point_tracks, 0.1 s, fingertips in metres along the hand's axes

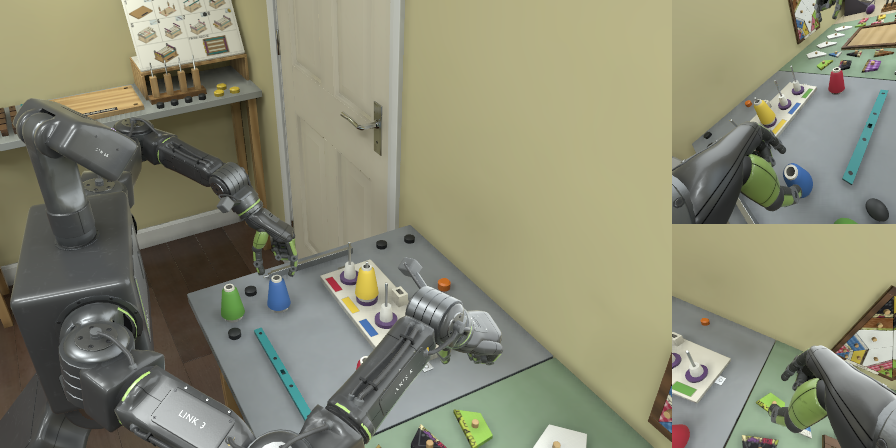R 207 214 1090, -9 64 76, 91 -25 32, 23, tips 15 20 124, 15 73 125, 7 43 74, -10 40 66, -22 39 59. L -132 102 1440, -1 96 29, -99 -4 9, 33, tips 15 -13 125, 15 -80 126, 7 -44 74, -10 -40 66, -21 -39 60. Base. Camera 978, -3 -84 -55
0: (477.4, 312.2, 0.998)
1: (447.8, 355.0, 1.083)
2: (469.9, 346.9, 1.097)
3 thumb: (0.015, 0.020, 0.124)
4 index: (0.015, 0.073, 0.125)
5 middle: (0.007, 0.043, 0.074)
6 ring: (-0.010, 0.040, 0.066)
7 little: (-0.022, 0.039, 0.059)
10: (274.3, 216.8, 1.406)
11: (263.5, 268.4, 1.443)
12: (287.3, 269.5, 1.438)
13 thumb: (0.015, -0.013, 0.125)
14 index: (0.015, -0.080, 0.126)
15 middle: (0.007, -0.044, 0.074)
16 ring: (-0.010, -0.040, 0.066)
17 little: (-0.021, -0.039, 0.060)
base: (0.000, 0.000, 0.000)

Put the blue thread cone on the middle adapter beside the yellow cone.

0: (477.6, 312.2, 0.999)
1: (447.8, 355.0, 1.083)
2: (470.2, 346.8, 1.097)
3 thumb: (0.016, 0.020, 0.124)
7 little: (-0.021, 0.039, 0.060)
10: (274.5, 219.1, 1.409)
11: (263.6, 270.6, 1.446)
12: (287.6, 271.7, 1.441)
